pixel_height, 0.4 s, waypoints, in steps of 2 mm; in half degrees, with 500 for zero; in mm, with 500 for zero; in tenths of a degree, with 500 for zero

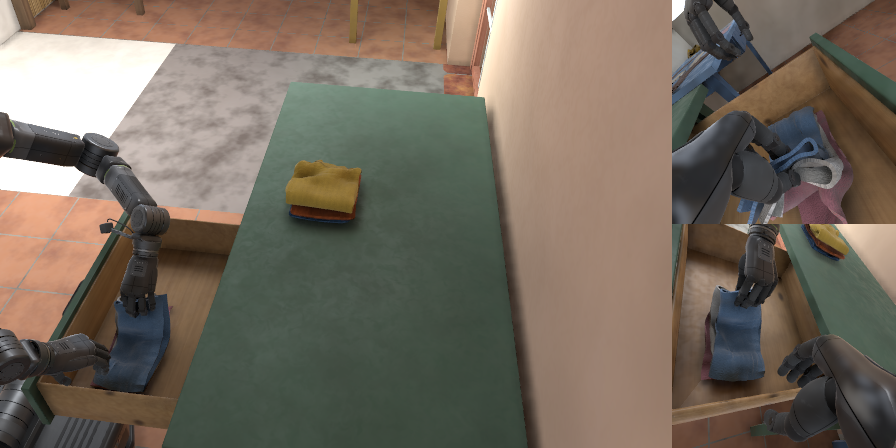R -496 1036 663, -7 100 6, 67 0 74, 43, tips 15 18 125, 21 76 125, 4 75 125, -12 75 122, -27 78 110. L -466 1135 903, -11 98 -13, 5 14 99, 7, tips 17 -33 125, 22 -55 127, 8 -55 125, -12 -52 121, -27 -49 109. Base. Camera 1878, 1 68 73, 100 -2 0

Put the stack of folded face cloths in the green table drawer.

R079370421500500500499t500500500i500500500m500500500r500500500l500500499 L136308366515500499494t505451471i496530484m497514493r500503498l500500500 B500500500
